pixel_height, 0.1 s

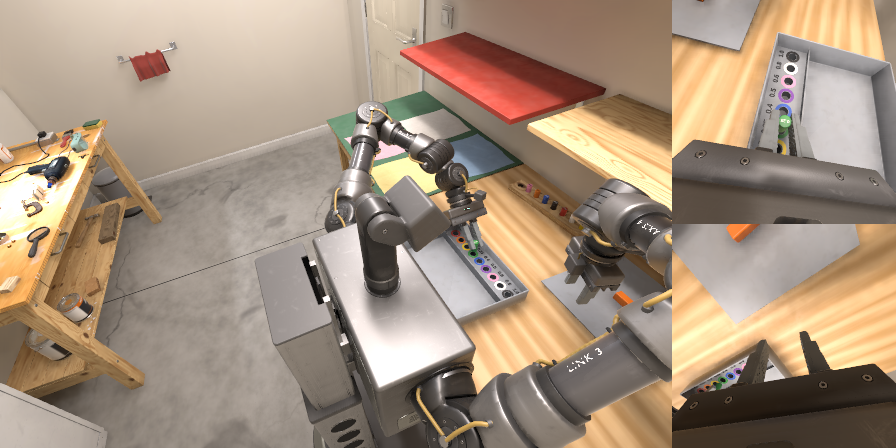R 434 713 433, 0 100 0, -1 0 -100, 44. L 289 792 661, 22 70 -68, -95 0 -31, 14. Base. Camera 860, -11 70 71, 99 16 0

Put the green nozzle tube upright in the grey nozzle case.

R576288147 L474244063500500500496 B500500500
